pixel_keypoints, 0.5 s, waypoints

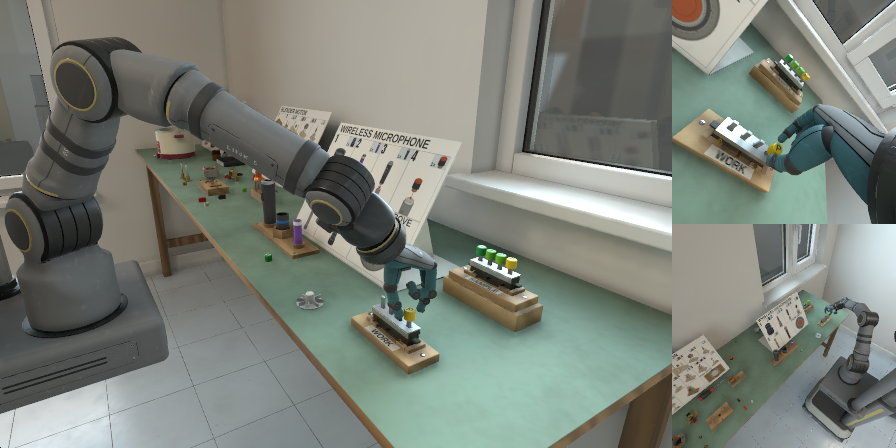R 104 117 593, 3 94 34, 92 -16 35, 12, tips 12 22 105, 13 57 105, 6 36 60. Base. Camera 379, -1 -94 -33

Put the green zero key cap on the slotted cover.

R555453530544577524564566534t500500500i500501500m499500502 B500500500
